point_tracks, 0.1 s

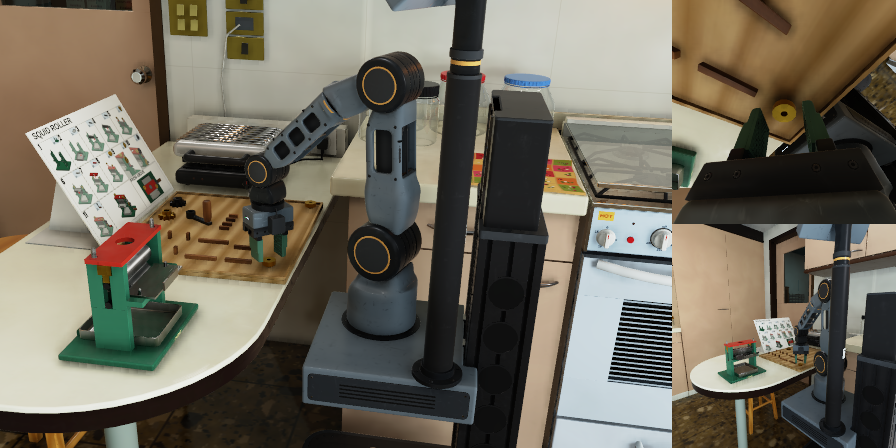R -145 59 1519, -2 93 37, 84 -19 51, 44. Base. Camera 1436, 2 -93 -38
0: (266.8, 197.9, 1.474)
1: (254.3, 253.5, 1.503)
2: (280.6, 247.4, 1.535)
base: (0.000, 0.000, 0.000)

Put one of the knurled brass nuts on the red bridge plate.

0: (266.7, 204.6, 1.479)
1: (254.6, 259.9, 1.508)
2: (280.8, 253.5, 1.540)
